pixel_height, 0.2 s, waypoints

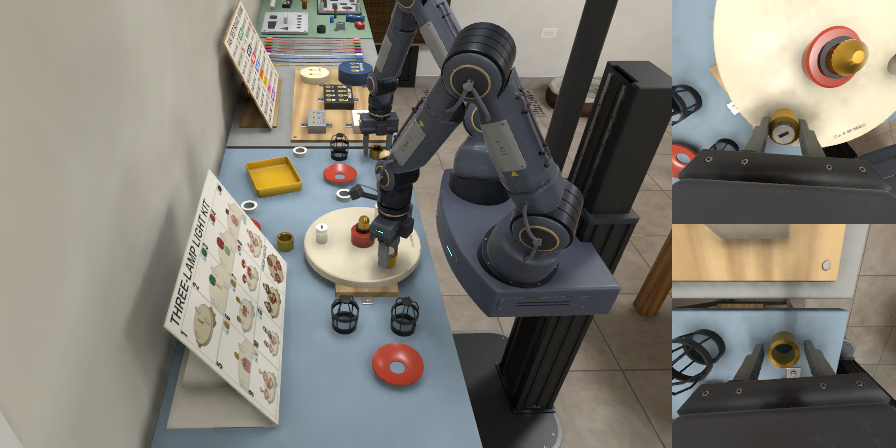R 146 834 1449, 0 100 0, 99 0 12, 58. L 135 789 907, 0 100 0, 52 0 86, 40. Base. Camera 854, 1 61 79, 100 -2 0

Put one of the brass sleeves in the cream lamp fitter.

R376150021 L387256061500500500490
